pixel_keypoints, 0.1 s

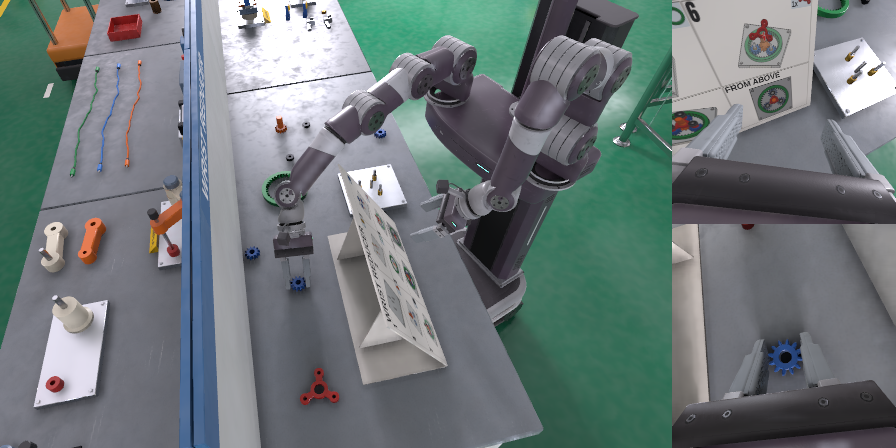R -96 147 1116, 10 98 17, -99 10 -4, 39. L 216 -6 1106, -63 27 73, 34 -74 57, 94. Base. Camera 974, -4 -63 -77

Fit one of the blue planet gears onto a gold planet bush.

R456514497465583497457584498 L625473500590470500579521500 B500500500
